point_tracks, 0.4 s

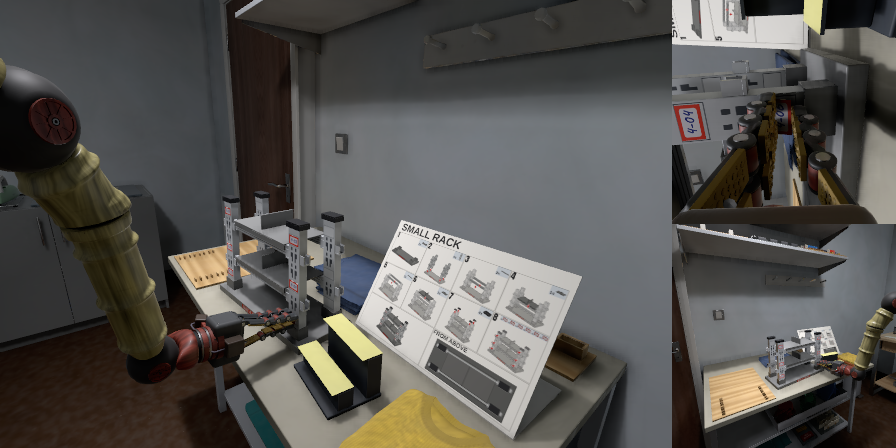R -116 223 778, 74 -4 68, -12 97 20, 13. Base. Camera 514, 1 -96 -29
0: (236.2, 333.5, 0.697)
1: (285.5, 313.1, 0.775)
2: (284.1, 326.3, 0.781)
base: (0.000, 0.000, 0.000)

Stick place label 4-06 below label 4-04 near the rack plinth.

0: (239.1, 332.3, 0.701)
1: (287.8, 312.2, 0.779)
2: (286.4, 325.2, 0.785)
